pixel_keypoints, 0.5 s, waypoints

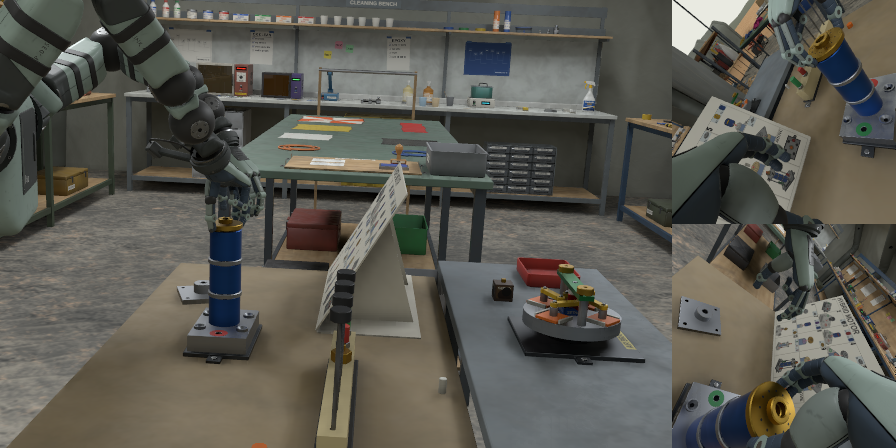R -186 -3 1348, -5 97 22, 55 -16 82, 51, tips 13 7 105, 20 71 106, 5 71 105, -8 36 47. L -188 -32 1540, -4 98 21, -83 -15 54, 62, tips 13 -2 105, 20 -76 106, 5 -77 106, -9 -34 55. Base. Camera 502, 4 -98 -21

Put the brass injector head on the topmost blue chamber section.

R391394500377503505400495496t501518498i499490499m501490498r500500500 L403382500387470499417479501t500499500i500500500m500501500r500500500 B500500500
